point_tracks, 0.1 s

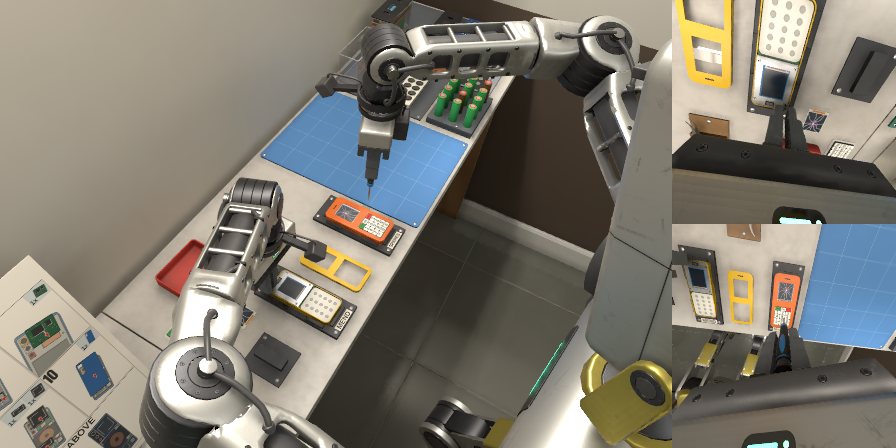R 60 -94 823, -3 61 79, 16 -78 61, 16. L -112 98 831, -3 60 80, -50 68 -54, 5. Base. Camera 759, 3 -61 -79
0: (379.0, 107.3, 0.728)
1: (370.4, 173.2, 0.812)
2: (372.9, 157.7, 0.834)
10: (260.8, 240.1, 0.736)
11: (262.6, 287.7, 0.824)
12: (271.3, 276.4, 0.838)
base: (0.000, 0.000, 0.000)

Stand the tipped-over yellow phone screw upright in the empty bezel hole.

0: (379.0, 107.3, 0.728)
1: (371.0, 169.7, 0.817)
2: (372.4, 161.0, 0.829)
10: (260.6, 238.6, 0.732)
11: (261.7, 287.4, 0.820)
12: (271.9, 274.3, 0.836)
